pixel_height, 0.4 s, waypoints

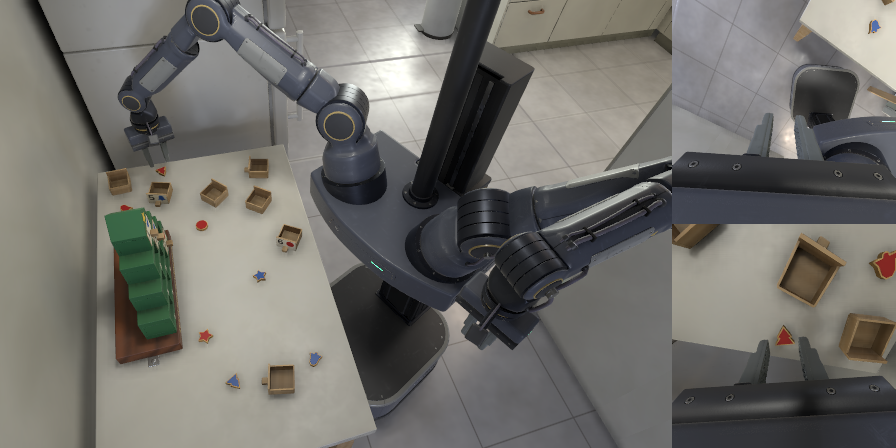R -437 948 917, 0 100 0, -84 0 -54, 34. L 287 717 317, 0 100 0, -68 0 73, 25. Base. Camera 1012, 5 80 60, 100 -7 0

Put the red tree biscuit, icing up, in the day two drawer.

R161167027 L475334295500500500500 B500500500
